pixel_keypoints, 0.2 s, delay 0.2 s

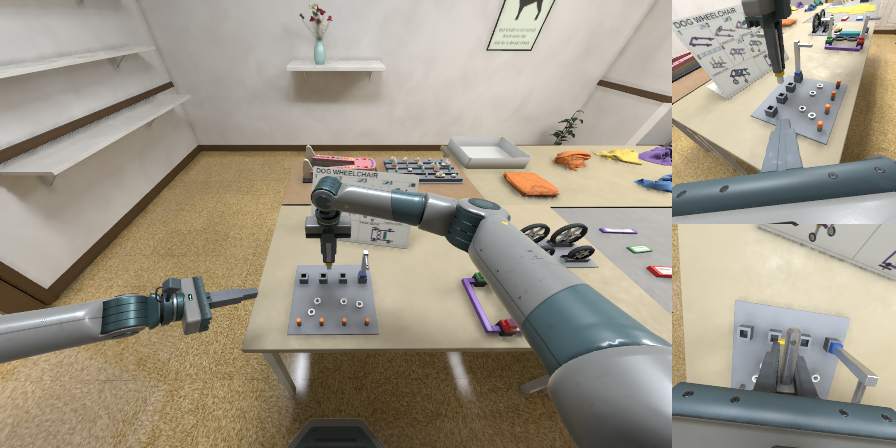R -23 112 742, -1 73 68, 100 0 1, 15. L -234 193 626, 72 4 69, 56 57 -61, 0. Base. Head 0 43. Camera 709, 0 -73 -68

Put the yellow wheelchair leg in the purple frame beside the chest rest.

R532488528525528524530528524 L368614500417606500415598500 B500500500
